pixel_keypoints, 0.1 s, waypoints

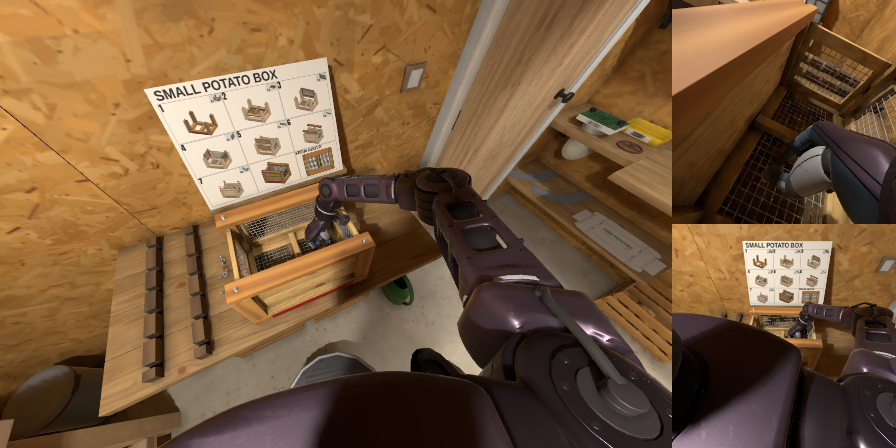R -36 75 681, 31 68 66, -92 39 3, 0, tips 13 33 104, 17 45 105, 5 37 53, -9 35 48, -18 34 44. Base. Head -11 54. Camera 703, 0 -58 -81

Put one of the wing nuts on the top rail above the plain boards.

R469488462490527467481533467t502513496i499487494m500500500r501499501l500500500 B500500500
